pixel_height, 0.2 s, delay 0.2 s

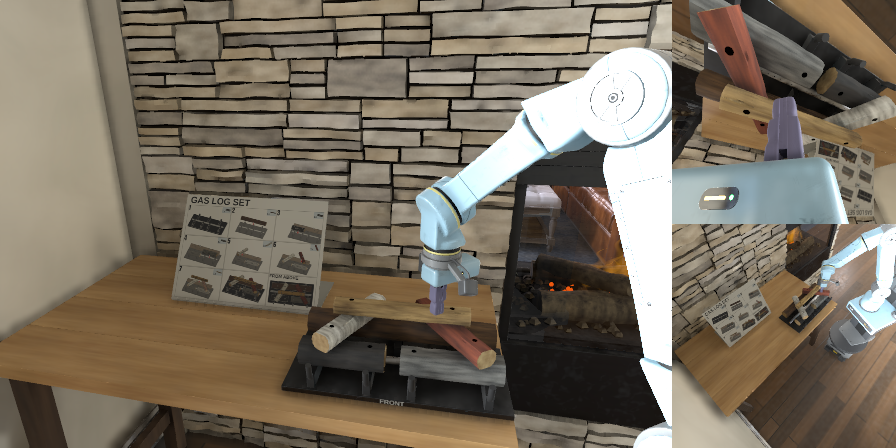R 179 423 734, -1 100 1, -88 0 -47, 0. Base. Camera 615, -1 33 94, 100 2 0

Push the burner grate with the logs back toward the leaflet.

R450311188486531494501 B500500500
